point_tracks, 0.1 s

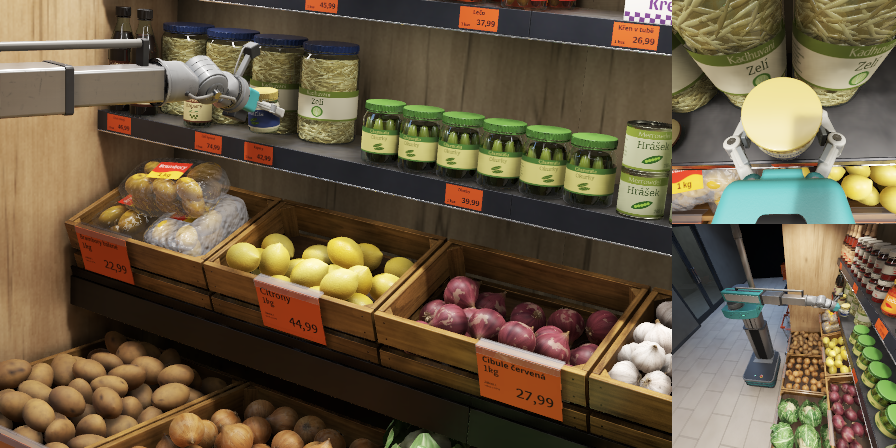R -134 -219 2163, 52 19 83, 81 20 -55, 59. Camera 1711, 6 -97 -25
0: (228.3, 91.3, 2.063)
1: (250.0, 106.5, 2.185)
2: (281.5, 112.5, 2.141)

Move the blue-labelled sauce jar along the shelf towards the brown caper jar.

0: (222.6, 90.8, 2.085)
1: (245.6, 108.7, 2.203)
2: (272.8, 113.9, 2.165)
